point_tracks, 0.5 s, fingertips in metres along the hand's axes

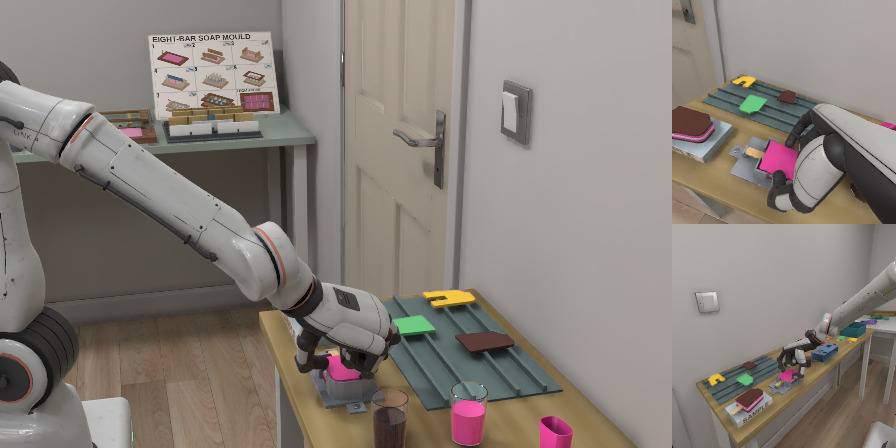R 14 216 1312, -6 76 65, 97 -10 21, 30, tips 23 31 157, 23 101 158, 10 64 89, -14 61 80, -31 60 73. Base. Camera 1538, 0 -95 -33
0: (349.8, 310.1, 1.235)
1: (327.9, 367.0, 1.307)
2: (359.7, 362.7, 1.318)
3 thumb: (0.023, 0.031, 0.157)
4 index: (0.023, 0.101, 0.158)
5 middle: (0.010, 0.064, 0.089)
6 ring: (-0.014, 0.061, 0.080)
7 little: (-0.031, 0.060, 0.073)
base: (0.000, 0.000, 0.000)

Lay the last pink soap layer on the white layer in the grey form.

0: (349.5, 313.6, 1.238)
1: (332.6, 369.6, 1.311)
2: (354.6, 366.6, 1.319)
3 thumb: (0.023, 0.036, 0.155)
4 index: (0.024, 0.097, 0.156)
6 ring: (-0.014, 0.060, 0.080)
7 little: (-0.031, 0.059, 0.074)
